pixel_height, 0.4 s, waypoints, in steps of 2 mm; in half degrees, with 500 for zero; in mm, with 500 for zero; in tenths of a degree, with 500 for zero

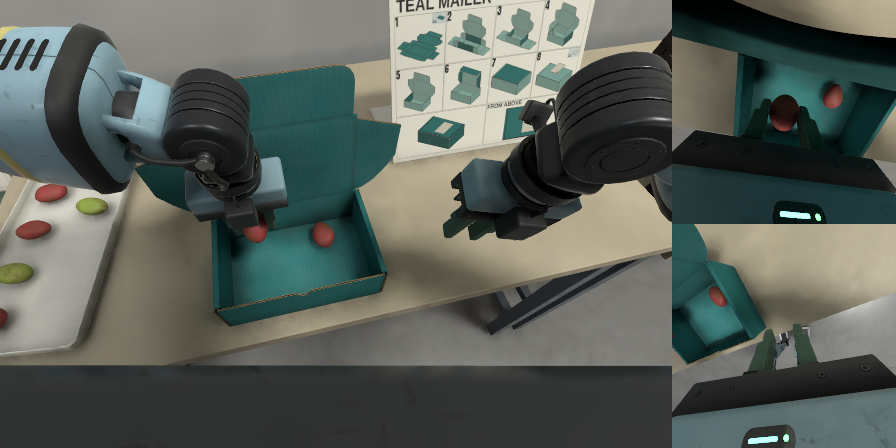R 170 360 224, -18 97 15, 98 18 1, 26. L -122 401 259, -4 99 13, 97 1 22, 37. Base. Camera 1299, 0 84 54, 100 0 0

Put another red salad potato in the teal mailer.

R463228470500500500500 L282213448501500500490 B500500500
